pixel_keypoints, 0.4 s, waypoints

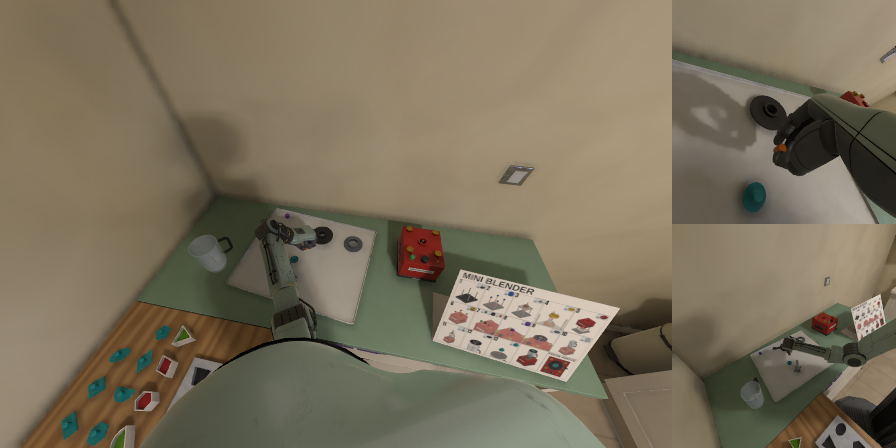R -135 98 1006, 4 62 78, 82 -46 33, 8, tips 20 41 148, 31 69 150, 8 68 150, -14 52 68. Base. Head -29 49. Camera 893, 0 -65 -76

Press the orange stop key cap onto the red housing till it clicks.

R500505443499532450503531443t501511497i499495498m500495498r500500500 B500500500
